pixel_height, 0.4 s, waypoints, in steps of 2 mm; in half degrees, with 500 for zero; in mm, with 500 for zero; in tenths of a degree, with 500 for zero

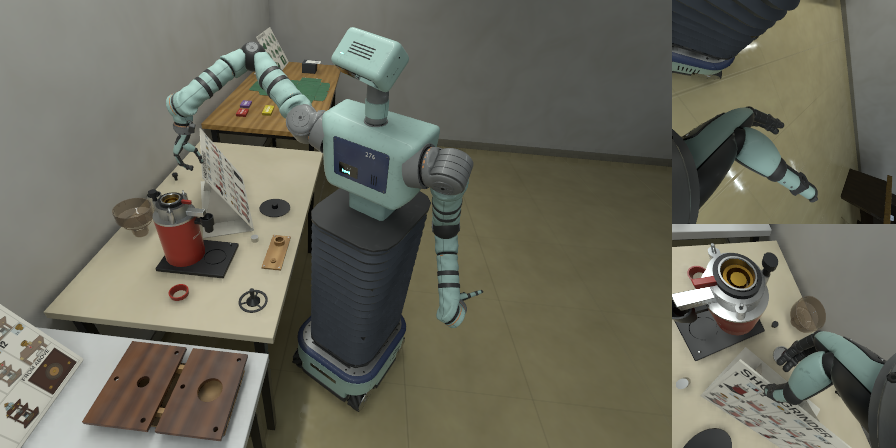R -452 621 1091, 48 87 12, -84 50 -21, 30, tips 13 18 104, 17 61 106, 3 60 106. L 550 981 868, 89 -7 46, 22 -82 -54, 81, tips 13 10 103, 18 -89 104, 3 -90 105. Base. Camera 1633, 3 62 79, 100 -5 0

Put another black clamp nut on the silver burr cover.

R191162510500497501502t500498500i501502500m500502500 B500500500
